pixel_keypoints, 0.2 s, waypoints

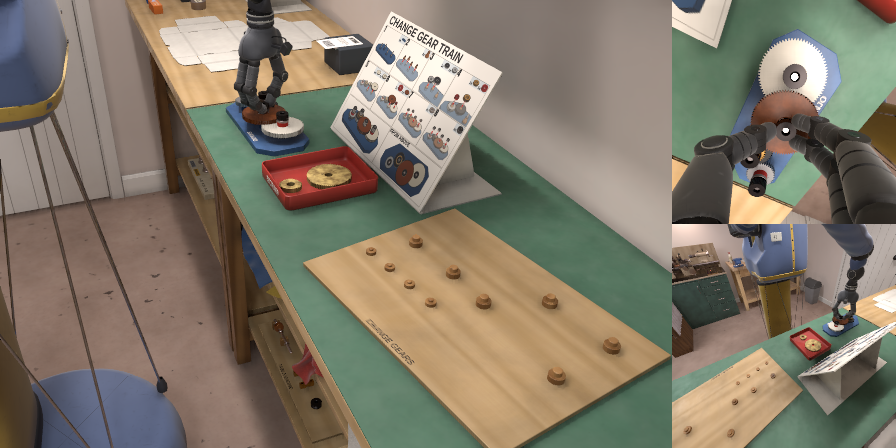R -167 -284 1610, -2 84 55, -66 40 -63, 17, tips 0 -21 176, 15 19 178, -15 18 178. Base. Camera 1571, 1 -84 -54

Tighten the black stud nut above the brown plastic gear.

R425240499432314494423316504t500512496i500493498m500494498 B500500500
